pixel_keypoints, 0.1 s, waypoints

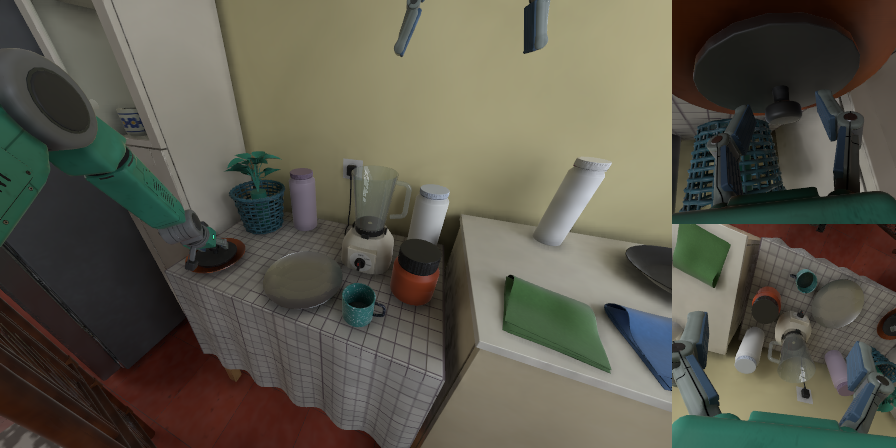R 143 -192 254, 0 85 52, -97 -13 21, 116. L -414 77 761, -13 33 94, -98 10 -17, 60. Camera 1255, 0 -85 -52

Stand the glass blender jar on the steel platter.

R665080498692243499562249499 L357488443363510452386506451
